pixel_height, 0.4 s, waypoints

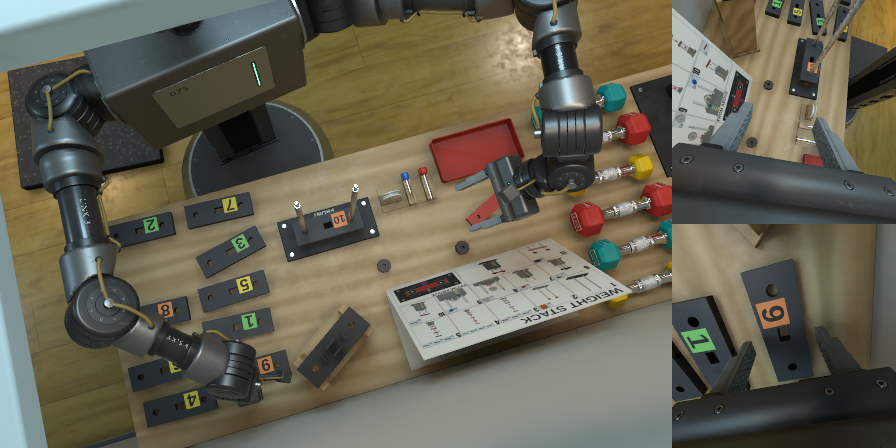R -182 1265 -100, 0 100 0, 26 0 -97, 72. L 260 1024 225, -61 77 -18, -28 0 96, 72. Base. Camera 1311, 0 98 18, 100 0 0

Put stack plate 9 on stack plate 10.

R253370014500500500500 L469205287 B500500500
